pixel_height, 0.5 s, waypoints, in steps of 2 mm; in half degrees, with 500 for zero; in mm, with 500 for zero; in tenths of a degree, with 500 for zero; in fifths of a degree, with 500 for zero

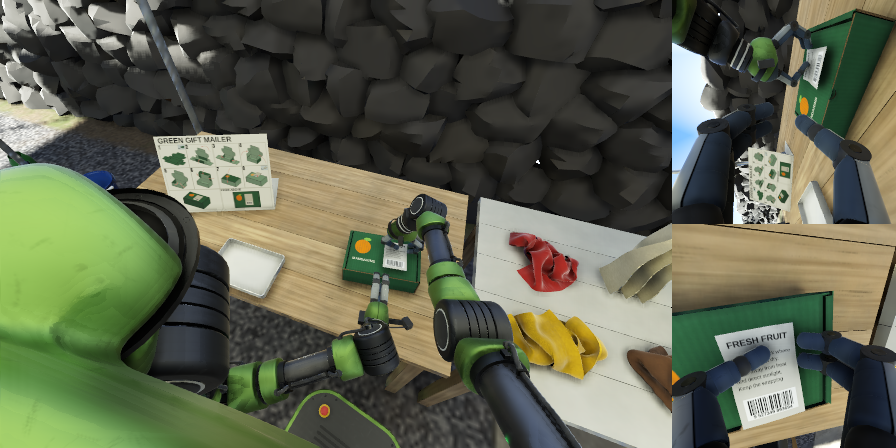R 228 795 511, 23 97 5, 95 -21 -24, 26, tips 0 -22 130, 12 21 131, -12 20 131. L 118 691 337, 19 24 95, -4 97 -23, 24, tips 0 21 145, 12 -20 146, -12 -20 147. Base. Head 32 52. Camera 1681, 0 79 62, 100 0 0

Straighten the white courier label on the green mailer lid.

R401254438498502499513t500487505i500500500m500500501 L378281495500500500499t500500500i500501500m500501500 B500500500 E499500
